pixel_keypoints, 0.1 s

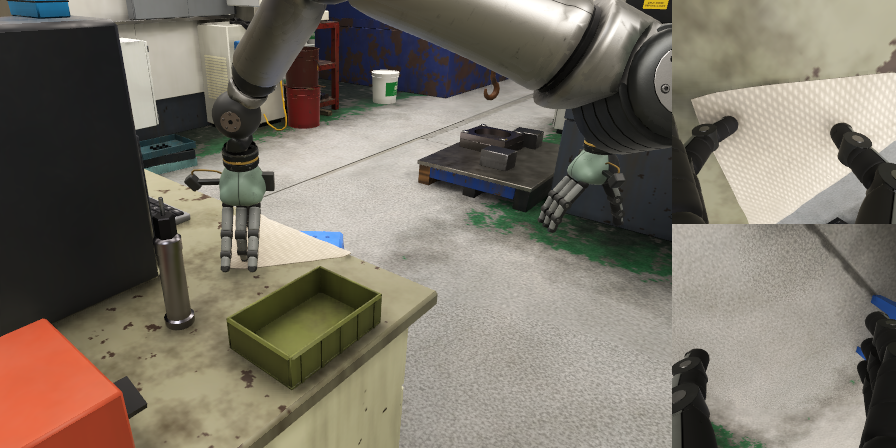R 506 -10 1033, 0 90 43, -100 3 -6, 126, tips 0 -75 145, 23 74 147, 0 74 147, -23 74 147. L -160 26 921, -1 85 52, 0 -52 85, 79, tips 0 50 145, 23 -96 134, 0 -47 147, -23 -102 129. Camera 1145, 0 -90 -43

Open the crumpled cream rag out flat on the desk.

R757408500778490500710493500 L402448467413513476404565463t500500500i500496496m500489500r500500500
